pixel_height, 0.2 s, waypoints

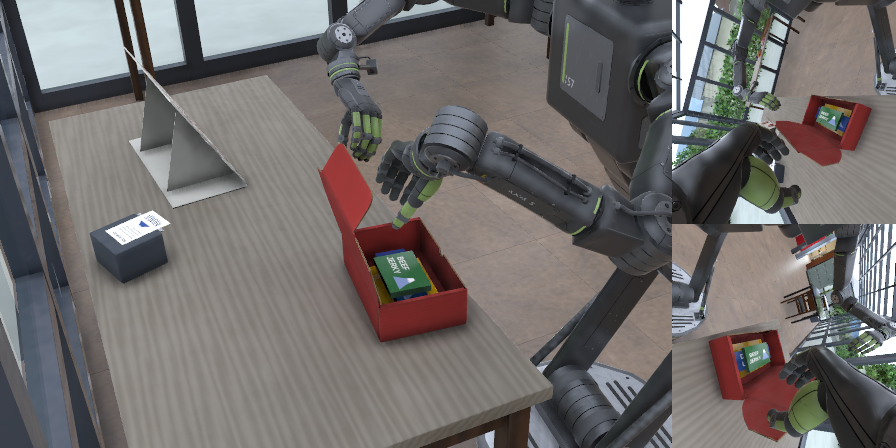R -13 743 1432, -30 88 -37, 70 -5 -71, 44, tips 15 17 125, 21 76 126, 4 76 125, -12 77 122, -28 79 109. L 54 623 1011, -46 88 13, -14 7 -99, 44, tips 15 -17 125, 21 -76 125, 4 -76 125, -12 -77 122, -27 -79 109. Base. Camera 975, -4 54 84, 100 7 0

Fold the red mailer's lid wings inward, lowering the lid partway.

R336146243496468507501t500500500i500500500m500500500r500500500l500500500 L392219327500533508500t500499500i500499500m500500500r500500500l500500500 B500500500
